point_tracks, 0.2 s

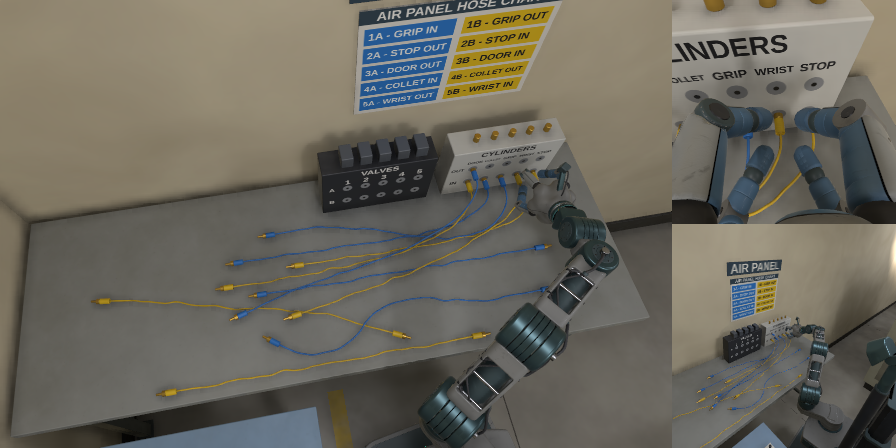R 502 -105 1299, -5 -48 88, 72 59 36, 37, tips 0 -28 158, 27 0 158, 0 28 157, -28 0 158. Base. Camera 1226, 1 -45 -89
0: (552.3, 202.8, 1.194)
1: (526.0, 174.7, 1.289)
2: (539.0, 188.7, 1.310)
3: (0.000, -0.028, 0.158)
4: (0.027, 0.000, 0.158)
5: (0.000, 0.028, 0.157)
6: (-0.028, 0.000, 0.158)
base: (0.000, 0.000, 0.000)

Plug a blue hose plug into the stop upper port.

0: (547.7, 209.4, 1.175)
1: (532.3, 180.9, 1.274)
2: (543.5, 198.4, 1.288)
